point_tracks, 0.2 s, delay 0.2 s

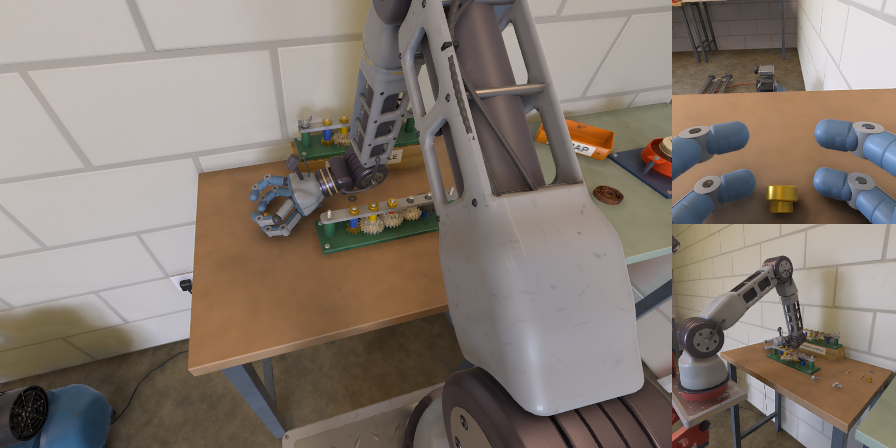R -170 -23 658, -92 39 6, -26 -71 66, 40, tips 18 -29 131, 18 27 130, -18 28 130, -18 -28 130. Base. Head -15 48. Camera 497, 0 -68 -74
0: (306.1, 189.6, 0.651)
1: (255.1, 222.4, 0.638)
2: (252.7, 202.7, 0.678)
3: (0.018, -0.029, 0.131)
4: (0.018, 0.027, 0.130)
5: (-0.018, 0.028, 0.130)
6: (-0.018, -0.028, 0.130)
base: (0.000, 0.000, 0.000)
head: (-0.265, 0.829)

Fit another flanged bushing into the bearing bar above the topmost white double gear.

0: (299.6, 182.6, 0.633)
1: (255.2, 224.3, 0.639)
2: (252.4, 203.5, 0.680)
3: (0.018, -0.030, 0.131)
4: (0.018, 0.030, 0.130)
5: (-0.018, 0.030, 0.130)
6: (-0.018, -0.030, 0.130)
